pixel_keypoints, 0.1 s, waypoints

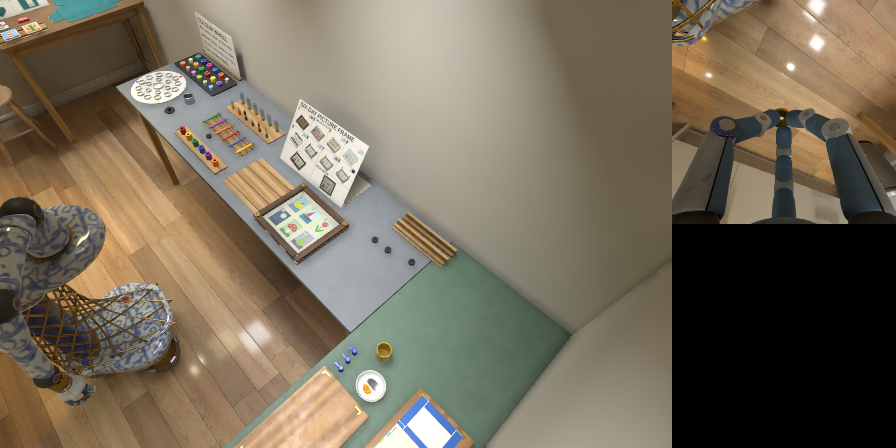R -943 644 1511, 0 59 81, 69 58 -42, 9, tips 0 -14 146, 10 5 146, -11 6 146. Base. Camera 2186, 0 -59 -81

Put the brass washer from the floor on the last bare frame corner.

R234740500250750499252755502t500516491i480489485m520489486 B568481501
